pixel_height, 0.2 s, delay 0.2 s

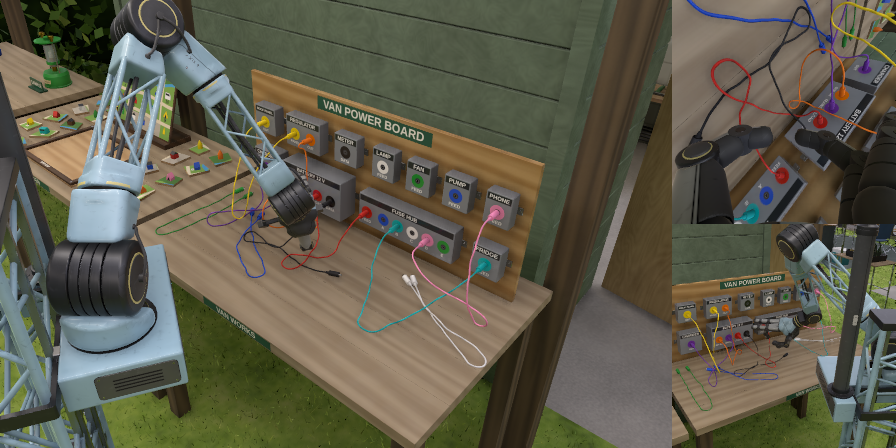R -85 858 1326, 4 68 73, -24 -70 67, 26, tips 0 -26 157, 30 124 157, 0 24 160, -30 122 160. Base. Camera 985, 0 54 84, 100 -1 0

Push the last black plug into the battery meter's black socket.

R301231120468537496501t500500500i500500500m500500500r500504496 B500500500
